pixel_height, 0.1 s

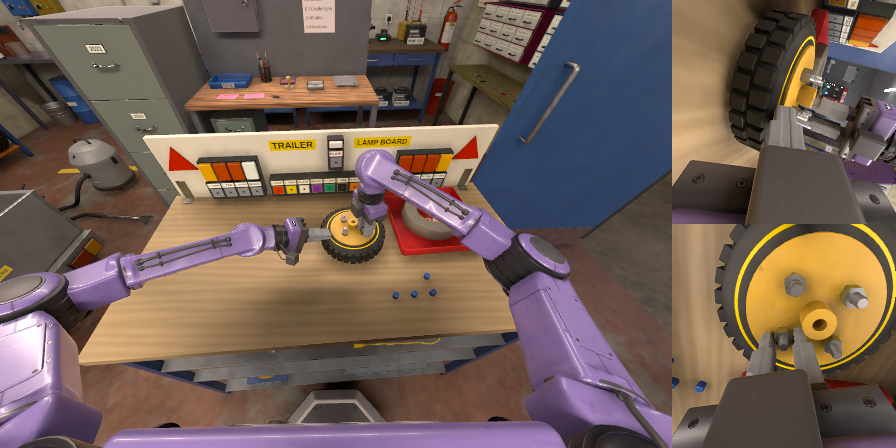R 86 495 426, 0 100 0, -42 0 91, 22. L -30 502 413, 85 36 38, 33 -93 15, 0. Base. Head -1 48. Camera 569, 0 74 67, 100 0 0

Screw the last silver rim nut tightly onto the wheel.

R364227072500454500500 L325234061499500501501 B500500500
